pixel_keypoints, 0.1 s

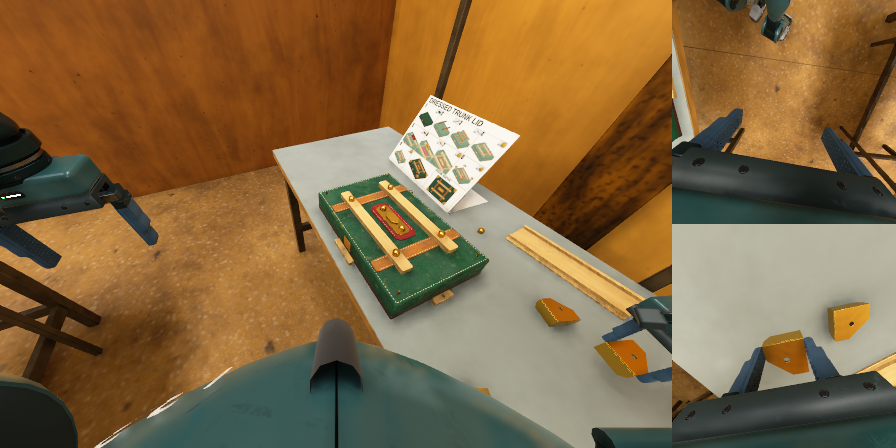R 533 239 406, 0 71 70, -8 -70 71, 55. L -330 31 314, 0 70 71, -94 24 -24, 110. Base. Head 0 45. Camera 548, 0 -71 -71

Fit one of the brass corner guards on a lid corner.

R833640518785710528745656502 L178421500 B500500500 E499500
